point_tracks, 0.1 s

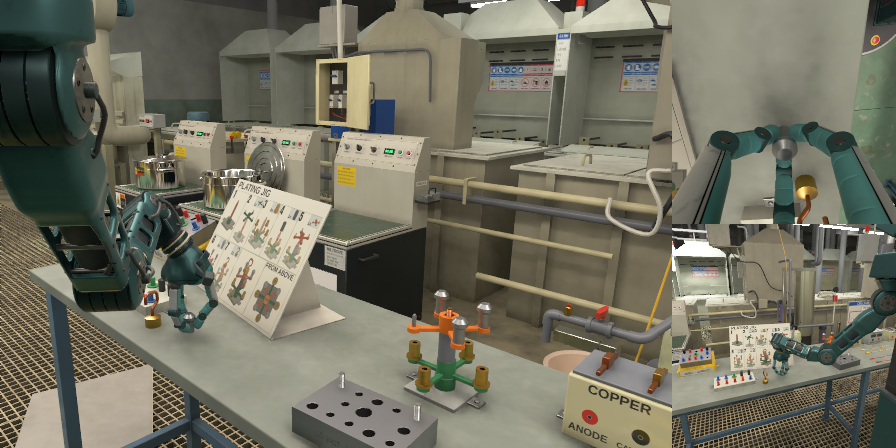R -298 201 1092, -1 97 24, -98 3 -18, 12, tips 0 -14 152, 13 7 152, -13 7 152. Base. Camera 491, 1 -97 -24
0: (185.7, 265.3, 1.064)
1: (196.8, 321.0, 1.095)
2: (180.6, 322.0, 1.089)
3: (0.000, -0.014, 0.152)
4: (0.013, 0.007, 0.152)
5: (-0.013, 0.007, 0.152)
base: (0.000, 0.000, 0.000)

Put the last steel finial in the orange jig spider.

0: (196.1, 254.4, 1.048)
1: (204.0, 311.5, 1.078)
2: (193.8, 311.9, 1.075)
3: (0.000, -0.005, 0.147)
4: (-0.002, -0.002, 0.144)
5: (-0.001, 0.001, 0.145)
base: (0.000, 0.000, -0.001)
